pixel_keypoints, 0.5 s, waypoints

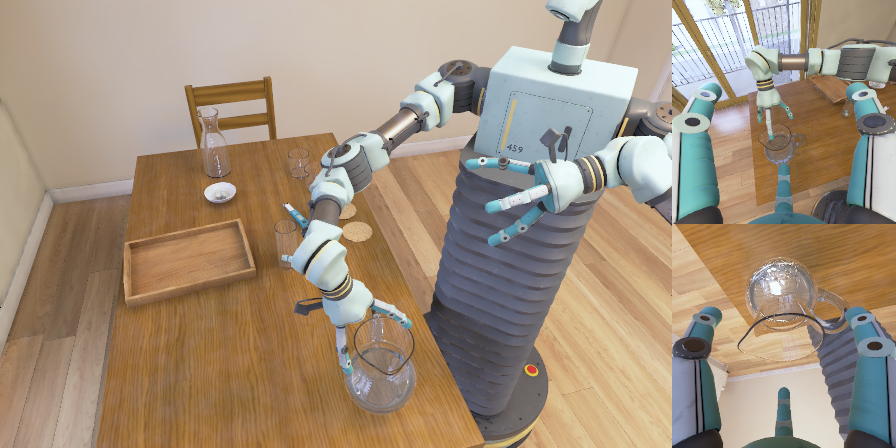R 60 215 937, 37 67 64, 47 -73 49, 142, tips 0 -82 147, 71 41 147, -71 41 147. L 260 -35 810, -94 28 21, -16 -88 45, 142, tips 0 82 147, 71 -41 147, -71 -41 147. Camera 1012, 0 -77 -64

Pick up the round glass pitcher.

R522617481520716497557613488 L721437500635410500664531500
